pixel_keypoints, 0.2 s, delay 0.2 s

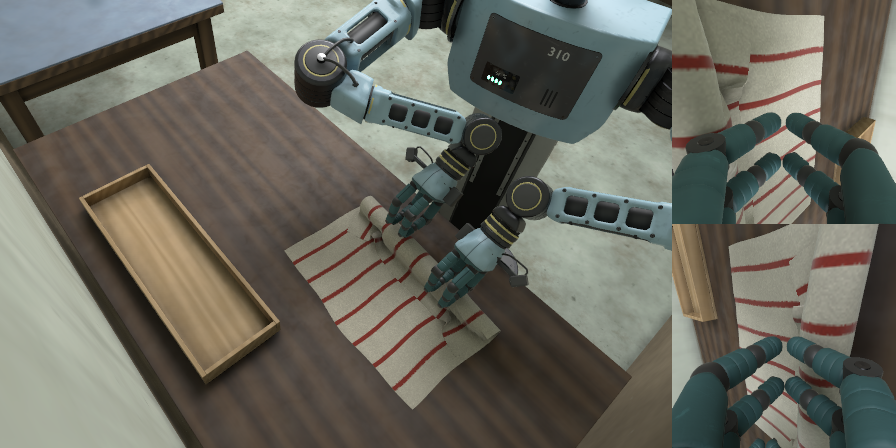R 124 0 926, -60 73 32, 55 8 83, 3, tips 19 -9 131, 19 10 131, -19 9 131, -19 -8 131. L 183 121 843, -59 73 33, -56 -8 -83, 3, tips 19 9 131, 19 -10 131, -19 -10 131, -19 7 131. Base. Camera 818, 5 -59 -81

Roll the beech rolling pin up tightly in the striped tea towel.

R608428508563496505567498500t500513495i500484494m500482493r500517493 L651526510601598505604598500t500487495i500518493m500517493r500483492 B500500500
